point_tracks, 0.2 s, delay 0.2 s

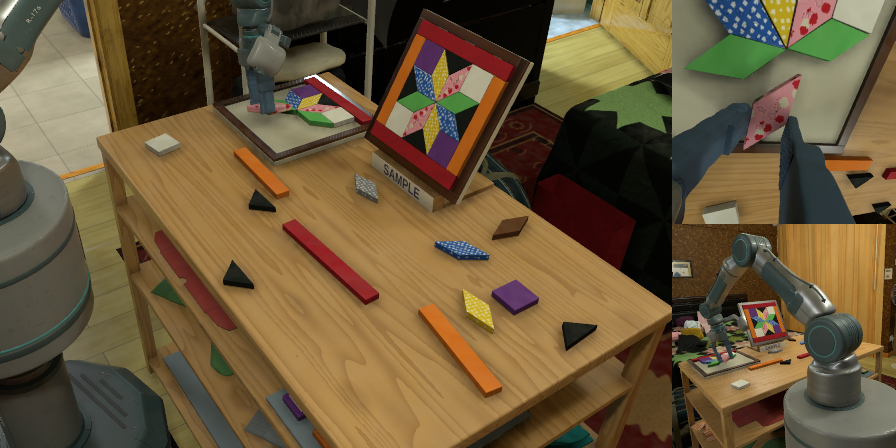R -153 -257 1612, 9 91 40, 48 32 -82, 38. Base. Camera 840, 2 -79 -61
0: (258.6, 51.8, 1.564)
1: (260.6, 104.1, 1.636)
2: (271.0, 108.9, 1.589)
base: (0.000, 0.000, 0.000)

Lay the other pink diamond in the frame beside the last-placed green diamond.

0: (262.3, 50.3, 1.578)
1: (264.9, 102.2, 1.649)
2: (276.1, 106.3, 1.606)
